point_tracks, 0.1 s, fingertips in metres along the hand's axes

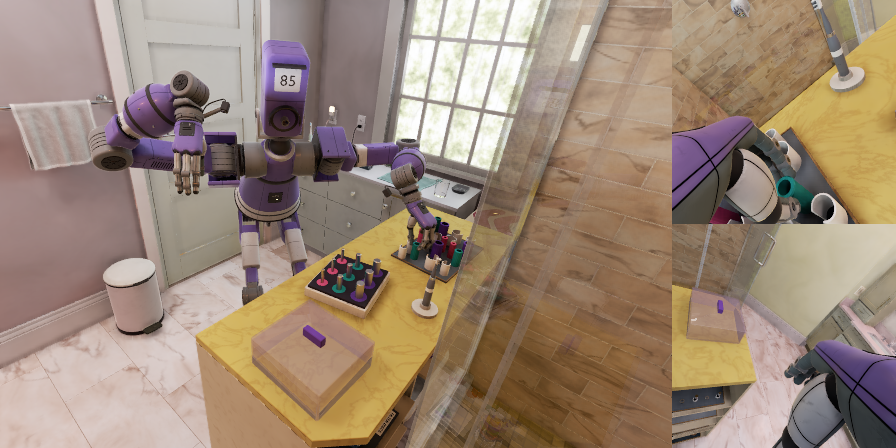R -341 -108 856, -9 88 47, 17 47 -86, 96, tips 15 -12 123, 21 106 124, 4 106 125, -13 107 122. L 262 65 1128, -8 88 46, -68 -39 62, 19, tips 15 -29 124, 24 -63 126, 6 -63 125, -10 -41 65. Base. Camera 621, 8 -88 -47
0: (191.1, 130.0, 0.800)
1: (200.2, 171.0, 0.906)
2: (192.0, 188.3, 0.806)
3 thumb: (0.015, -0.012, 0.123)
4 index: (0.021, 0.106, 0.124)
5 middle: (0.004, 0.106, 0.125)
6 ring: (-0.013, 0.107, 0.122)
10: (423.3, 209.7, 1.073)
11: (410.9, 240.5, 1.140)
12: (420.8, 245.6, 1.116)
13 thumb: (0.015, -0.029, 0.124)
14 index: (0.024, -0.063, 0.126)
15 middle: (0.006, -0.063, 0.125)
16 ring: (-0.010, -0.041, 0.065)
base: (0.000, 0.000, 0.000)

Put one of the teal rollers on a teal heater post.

0: (191.2, 130.0, 0.800)
1: (200.2, 171.0, 0.906)
2: (192.1, 188.3, 0.806)
10: (423.5, 208.2, 1.070)
11: (413.0, 240.2, 1.133)
12: (419.1, 243.3, 1.118)
13 thumb: (0.016, -0.040, 0.121)
14 index: (0.023, -0.057, 0.124)
15 middle: (0.006, -0.060, 0.124)
16 ring: (-0.010, -0.041, 0.062)
